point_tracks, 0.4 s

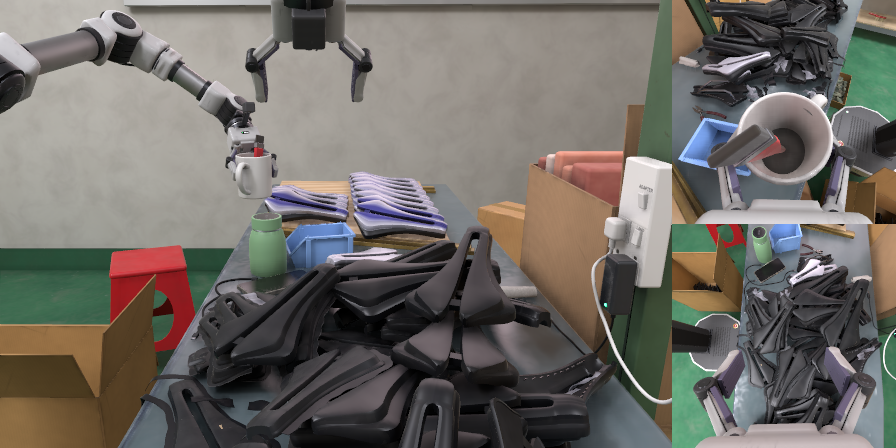R -30 -147 636, -3 63 77, 100 -1 4, 96. L -182 -114 1243, 33 75 -57, -92 11 -38, 77. Camera 453, 0 -96 -28
0: (307.4, -3.6, 0.543)
1: (258.3, 95.5, 0.633)
2: (358.8, 95.2, 0.638)
10: (242.3, 137.2, 1.312)
11: (233.3, 174.1, 1.225)
12: (275.2, 170.7, 1.261)

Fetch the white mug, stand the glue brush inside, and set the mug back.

0: (307.5, -3.5, 0.543)
1: (258.3, 95.6, 0.633)
2: (358.8, 95.3, 0.638)
10: (237.0, 161.6, 1.386)
11: (238.1, 198.1, 1.303)
12: (271.3, 193.4, 1.349)
